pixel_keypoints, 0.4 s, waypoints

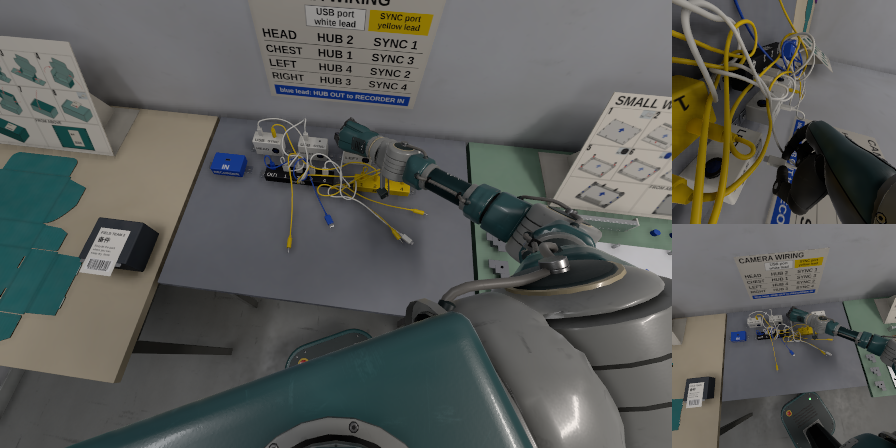R 48 -257 818, 6 -61 79, -100 -10 0, 2, tips 18 34 106, 19 58 108, 6 45 62, -10 43 56, -22 42 51. Base. Head -18 65. Camera 741, 0 -41 -91

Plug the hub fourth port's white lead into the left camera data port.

R514395517518368515513368515t501509495i501491495m500499501r500500500l500500500 B500500500
